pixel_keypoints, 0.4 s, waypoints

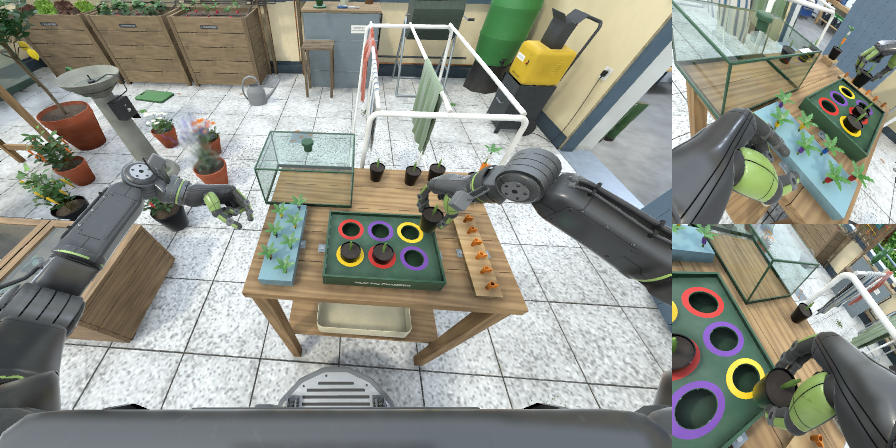R 229 -22 575, 0 61 79, -44 -71 55, 43, tips 15 17 124, 24 74 126, 7 75 125, -10 41 56, -22 42 51. L -227 -9 594, 65 76 8, -57 55 -61, 10, tips 15 -29 124, 16 -64 125, 6 -43 75, -10 -40 66, -21 -39 60. Base. Head 0 52. Camera 550, 0 -62 -78

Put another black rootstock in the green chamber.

R604467418592535437578511426t501511498i500494499m500495498r499501499l500500500 L374437500401499496413487504t500499500i500500500m500500500r500500501l500500500 B500500500 E500500
